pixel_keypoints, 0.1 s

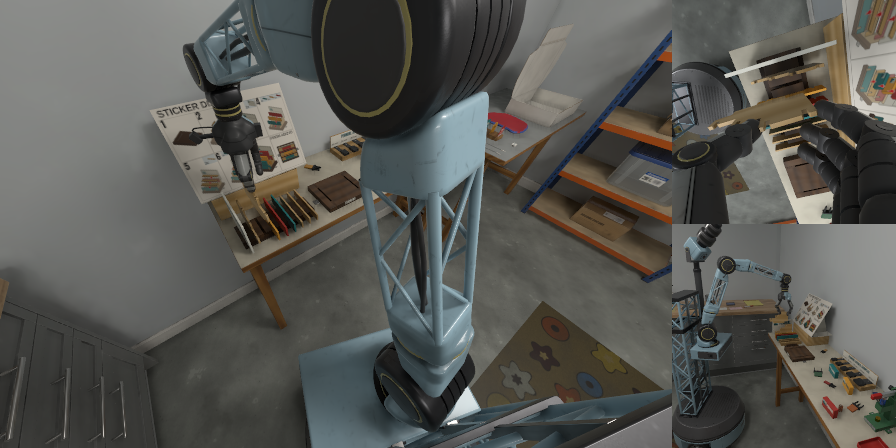R -254 -138 680, -2 66 75, -29 -72 63, 45, tips 0 -38 175, 30 43 179, 0 30 177, -30 30 177. Base. Camera 1508, 0 -67 -74

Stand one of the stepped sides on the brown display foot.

R401371500414436507412421494t500510498i500484498m500501500r500501500 B505500499
